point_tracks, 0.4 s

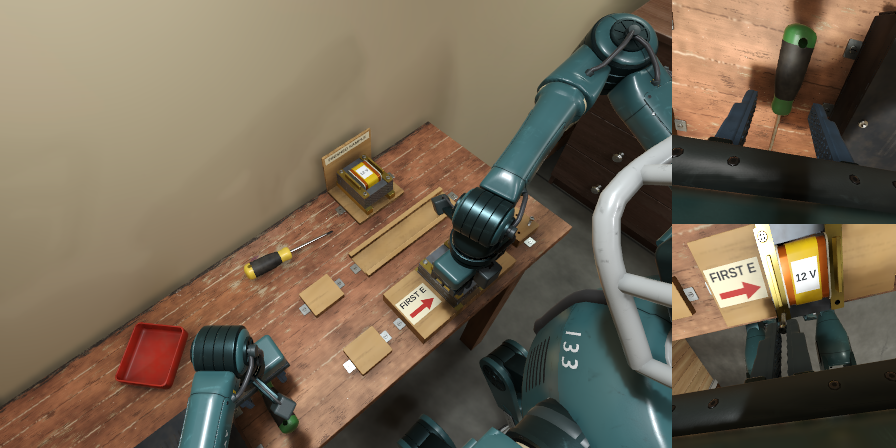R 211 101 720, 12 53 84, 78 -57 25, 8. L -118 271 708, 11 54 83, -79 56 -26, 54. Base. Camera 787, -9 -54 -84
0: (471.3, 249.2, 0.619)
1: (454.5, 288.3, 0.716)
2: (466.4, 278.2, 0.723)
10: (242.3, 368.2, 0.608)
11: (244.4, 402.0, 0.699)
12: (281.8, 372.4, 0.718)
base: (0.000, 0.000, 0.000)

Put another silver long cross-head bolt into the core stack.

0: (470.6, 251.1, 0.625)
1: (455.7, 288.3, 0.724)
2: (464.1, 281.1, 0.729)
10: (242.3, 368.1, 0.608)
11: (244.3, 401.9, 0.699)
12: (281.8, 372.4, 0.718)
